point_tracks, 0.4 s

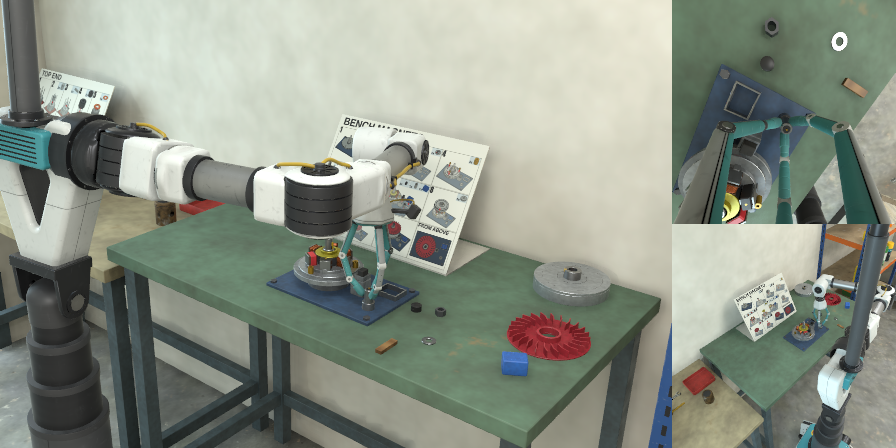R 68 134 1638, -2 96 28, -66 20 -73, 13, tips 0 -10 199, 12 8 199, -12 8 199. Base. Camera 791, 1 -92 -38
0: (370.7, 232.5, 1.605)
1: (374.1, 287.8, 1.650)
2: (363.7, 292.1, 1.626)
3: (0.000, -0.010, 0.199)
4: (0.012, 0.008, 0.199)
5: (-0.012, 0.008, 0.199)
base: (0.000, 0.000, 0.000)

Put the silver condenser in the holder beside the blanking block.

0: (370.8, 235.8, 1.607)
1: (372.2, 291.7, 1.648)
2: (365.8, 294.3, 1.633)
3: (0.000, -0.005, 0.197)
4: (-0.005, 0.001, 0.192)
5: (0.002, 0.004, 0.194)
